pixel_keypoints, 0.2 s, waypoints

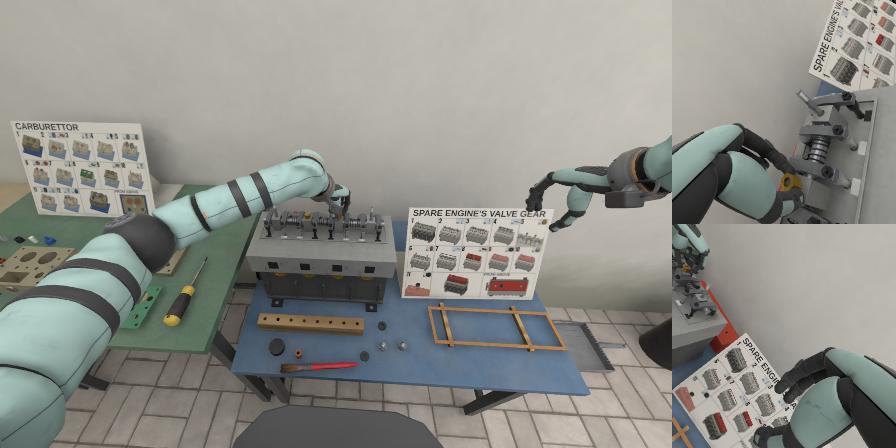R 353 -15 431, 0 70 72, -15 -71 69, 36, tips 12 15 104, 18 64 106, 3 63 105. L 7 -22 664, -1 70 71, -59 57 -57, 4, tips 11 -29 103, 16 -55 105, 5 -37 54. Base. Head 3 43. Camera 1469, 0 -70 -72

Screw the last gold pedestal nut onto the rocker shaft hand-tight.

R757391503717501507696471498t500500500i500499500m500499500 L503428500503489503501482499t502496499i498504499m500500507 B500500500 E500501
